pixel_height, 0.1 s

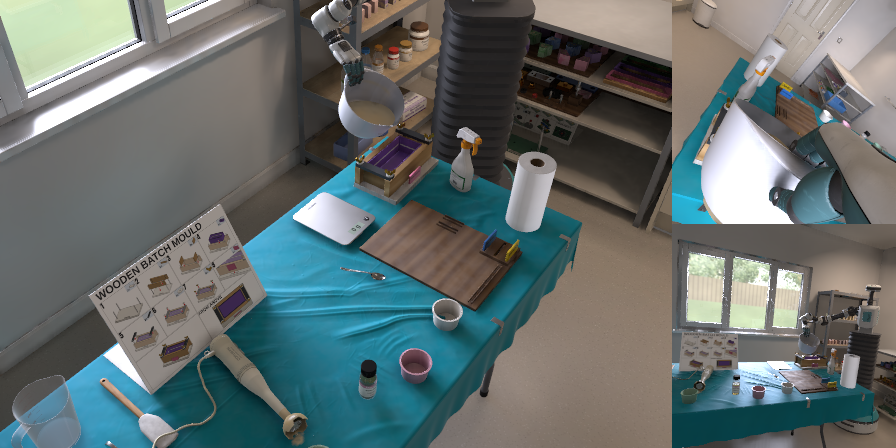R 65 1172 2029, 14 98 -15, 61 -20 -77, 2, tips 15 39 124, 22 59 125, 4 53 126, -13 59 122, -27 80 108. Base. Camera 1434, 0 67 74, 100 0 0

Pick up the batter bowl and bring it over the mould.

R354078266500500499498t505540476i498487496m500494497r500495498l499498500 B500500500
